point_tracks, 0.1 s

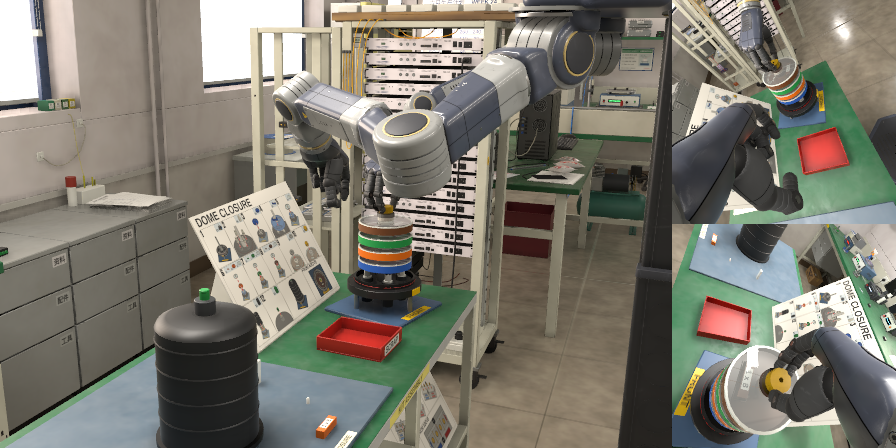R 113 -42 1633, 0 97 25, -77 16 -62, 23, tips 15 28 124, 24 66 125, 6 65 125, -10 42 56, -22 42 51. L 9 -33 1322, 14 97 21, -22 24 -95, 29, tips 16 -16 107, 16 -78 107, 6 -44 74, -10 -40 66, -22 -39 60. Base. Camera 611, 0 -97 -25
0: (386.2, 151.3, 1.603)
1: (392.1, 202.8, 1.646)
2: (378.2, 205.5, 1.620)
3: (0.015, 0.028, 0.124)
4: (0.024, 0.066, 0.125)
5: (0.006, 0.065, 0.125)
6: (-0.010, 0.042, 0.056)
7: (-0.022, 0.042, 0.051)
10: (330.9, 139.9, 1.296)
11: (337.1, 208.1, 1.298)
12: (342.9, 202.2, 1.345)
13: (0.016, -0.016, 0.107)
14: (0.016, -0.078, 0.107)
15: (0.006, -0.044, 0.074)
16: (-0.010, -0.040, 0.066)
17: (-0.022, -0.039, 0.060)
base: (0.000, 0.000, 0.000)

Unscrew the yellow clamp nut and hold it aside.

0: (386.4, 151.5, 1.602)
1: (388.2, 203.2, 1.644)
2: (382.3, 205.6, 1.621)
3: (0.017, 0.045, 0.119)
4: (0.022, 0.059, 0.124)
5: (0.005, 0.058, 0.123)
10: (330.8, 139.9, 1.296)
11: (337.0, 208.1, 1.298)
12: (342.8, 202.2, 1.345)
17: (-0.021, -0.039, 0.060)
